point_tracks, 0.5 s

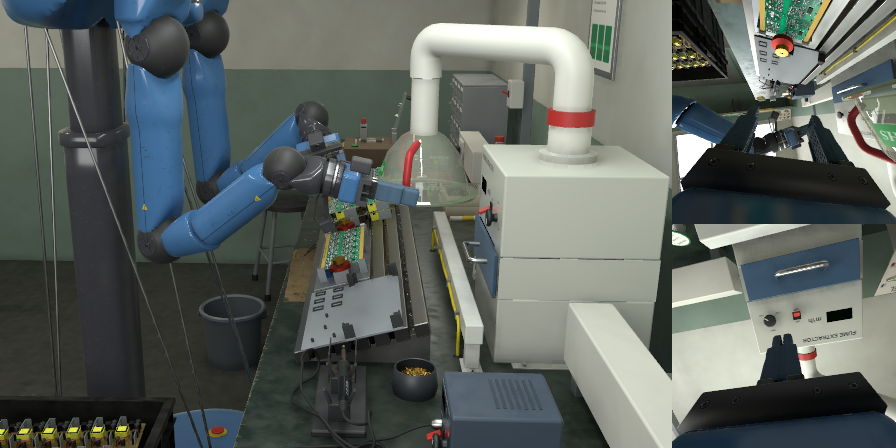R 129 -47 1372, 98 22 1, 5 -28 96, 2. L -17 -83 1629, 17 70 -69, 96 -28 -5, 68. Base. Camera 608, 0 -96 -28
0: (342.1, 180.6, 1.370)
1: (410.2, 197.5, 1.361)
2: (409.7, 194.4, 1.382)
10: (318.0, 145.5, 1.712)
11: (347.4, 176.7, 1.626)
12: (306.3, 188.7, 1.631)
base: (0.000, 0.000, 0.000)

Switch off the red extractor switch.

0: (342.2, 180.6, 1.370)
1: (410.9, 200.4, 1.342)
2: (409.4, 191.6, 1.401)
